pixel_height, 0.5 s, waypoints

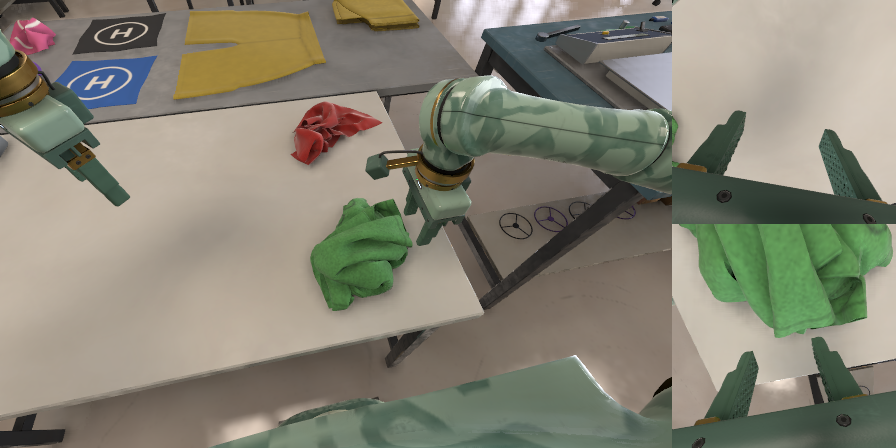R 137 405 274, 0 100 1, -21 -1 98, 52. L -314 287 260, 1 100 1, -84 0 54, 70. Base. Head -12 56. Camera 512, 0 83 56, 100 0 0

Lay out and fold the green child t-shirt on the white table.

R408215105500500500496 L097181225 B500500500
